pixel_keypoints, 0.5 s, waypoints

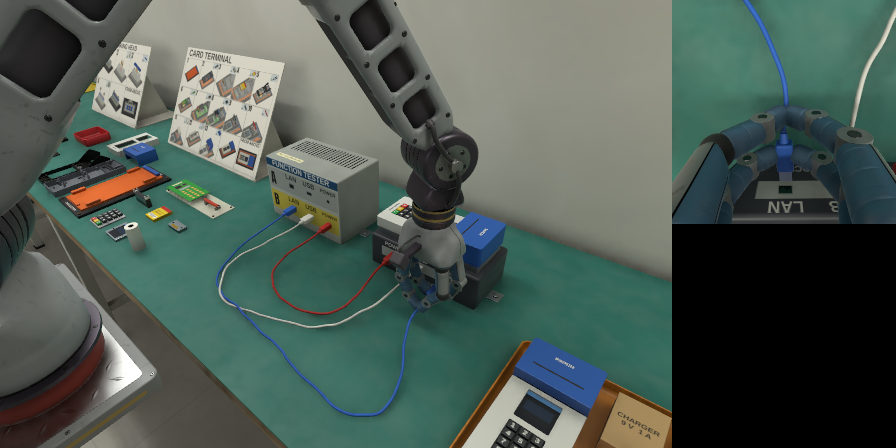R 147 117 672, 7 83 55, -74 -33 59, 0, tips 19 -3 147, 18 7 147, -18 12 146, -18 -12 146. Base. Camera 525, -6 -83 -55

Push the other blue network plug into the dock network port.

R598511512598605511587597511t500529480i500459470m500462476r500538475 B500500500
